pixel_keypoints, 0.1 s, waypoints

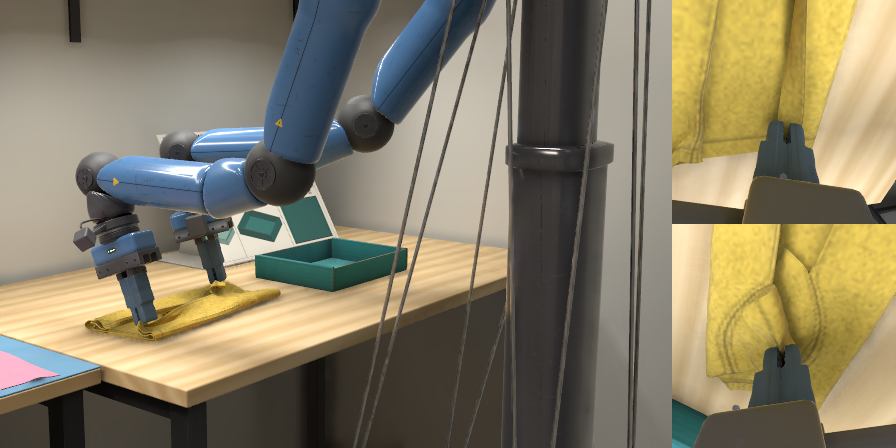R -208 89 1679, 25 96 13, -96 24 13, 4. L -292 139 1463, 31 95 -3, 80 -27 -54, 3. Base. Camera 414, 0 -99 -17

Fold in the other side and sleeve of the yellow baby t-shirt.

R360483500387578501372583501 L283528502314635500302642501 B500500500
